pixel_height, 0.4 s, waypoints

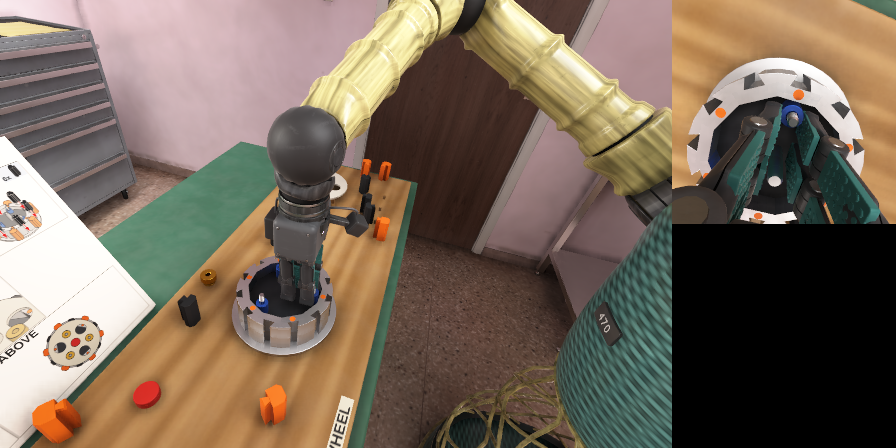R -15 382 339, 1 100 0, -24 0 -97, 16. Camera 463, 6 60 80, 99 -10 0

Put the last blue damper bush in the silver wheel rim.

R299286078500500500515
